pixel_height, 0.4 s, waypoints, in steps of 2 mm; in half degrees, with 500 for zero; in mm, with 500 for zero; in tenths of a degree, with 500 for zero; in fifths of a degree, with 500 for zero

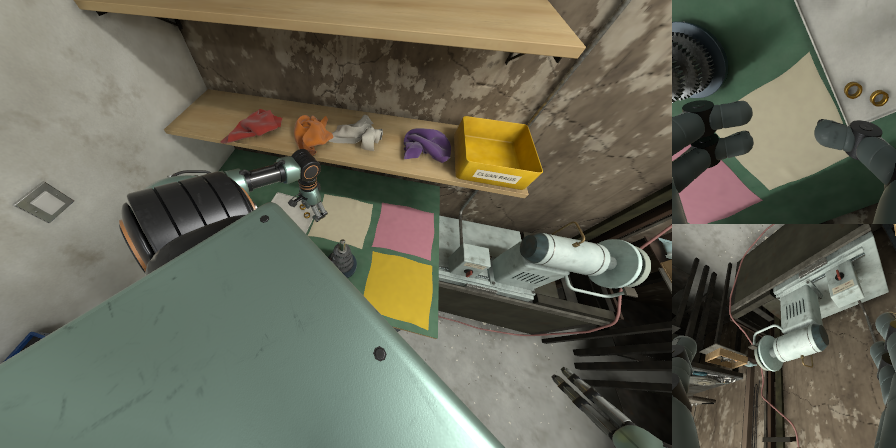R 491 528 -73, 42 82 38, -66 -1 75, 126, tips 0 -75 146, 12 74 147, -12 74 147. L -89 691 495, 0 100 0, -64 0 77, 40, tips 0 29 130, 12 -28 131, -12 -28 131. Base. Head 49 57. Camera 1689, 0 84 54, 100 0 0

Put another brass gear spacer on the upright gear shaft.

R607414581t500500500i500500500m500500500 L304195508500456500499t500500500i500500500m500500499 B500500500 E499500
